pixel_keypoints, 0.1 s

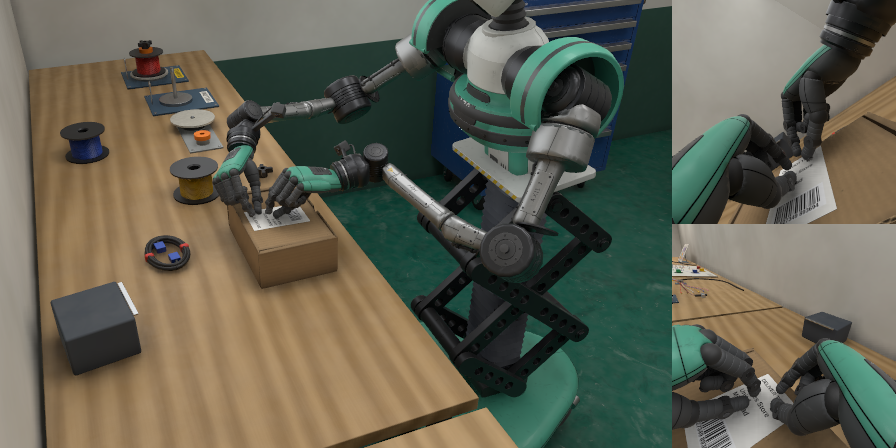R -163 -29 1338, 37 93 -1, -50 19 -84, 0, tips 15 36 123, 16 58 125, 6 43 74, -10 40 66, -21 39 59. L -120 -25 1332, -62 76 19, 69 42 59, 0, tips 16 -40 123, 16 -58 125, 6 -43 74, -10 -40 66, -21 -39 59. Base. Camera 768, 0 -85 -52

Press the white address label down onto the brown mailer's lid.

R395402506423482514411488501t483478501i499500500m500500500r500500500l500500500 L487409507455483509445475506t499506502i500500500m500500500r500500500l500500500
